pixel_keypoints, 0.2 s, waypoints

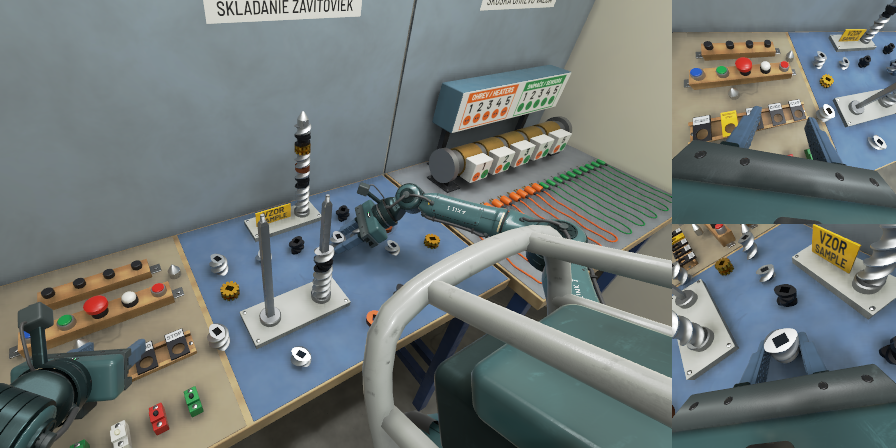R 6 45 896, -80 50 33, -9 -65 76, 39. L -329 186 530, -14 1 99, 99 -3 14, 62. Base. Camera 651, 7 -76 -64

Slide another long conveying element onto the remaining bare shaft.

R550481440507526454506505448 L228738499 B500500500
